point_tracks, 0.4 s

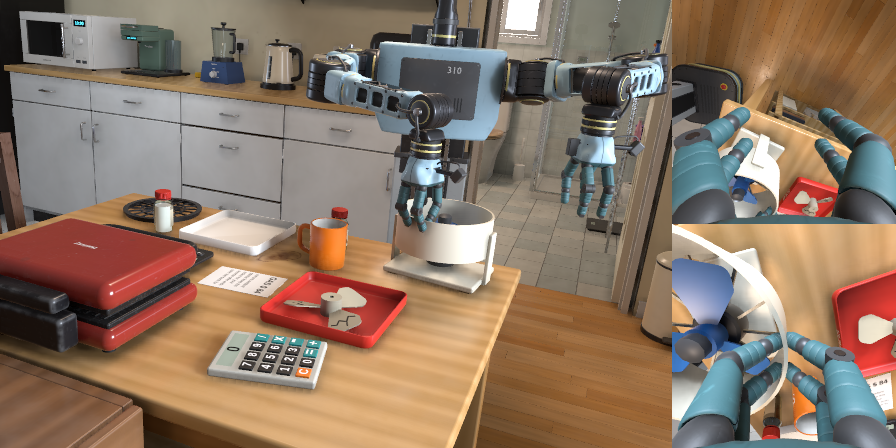R 162 -4 1241, -7 95 31, -66 18 -73, 0, tips 18 -5 129, 19 7 131, -19 4 130, -19 -8 131. L 471 -39 1187, -7 95 31, 1 31 -95, 67, tips 18 42 131, 19 -41 131, -19 -42 131, -19 42 131. Base. Camera 498, 6 -95 -30
0: (423.2, 162.3, 1.204)
1: (419.0, 220.2, 1.248)
2: (413.3, 222.0, 1.234)
3: (0.018, -0.005, 0.129)
4: (0.019, 0.007, 0.131)
5: (-0.019, 0.004, 0.130)
6: (-0.019, -0.008, 0.131)
10: (594.2, 140.4, 1.150)
11: (591.0, 209.2, 1.145)
12: (573.3, 196.5, 1.228)
13: (0.018, 0.042, 0.131)
14: (0.019, -0.041, 0.131)
15: (-0.019, -0.042, 0.131)
16: (-0.019, 0.042, 0.131)
base: (0.000, 0.000, 0.000)

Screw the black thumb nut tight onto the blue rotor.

0: (424.2, 162.4, 1.202)
1: (420.2, 220.4, 1.246)
2: (415.0, 222.4, 1.231)
3: (0.018, 0.026, 0.105)
4: (0.019, -0.038, 0.081)
5: (-0.019, -0.039, 0.084)
6: (-0.019, 0.040, 0.082)
10: (594.2, 140.5, 1.150)
11: (591.0, 209.3, 1.145)
12: (573.2, 196.5, 1.228)
13: (0.018, 0.043, 0.131)
14: (0.019, -0.042, 0.131)
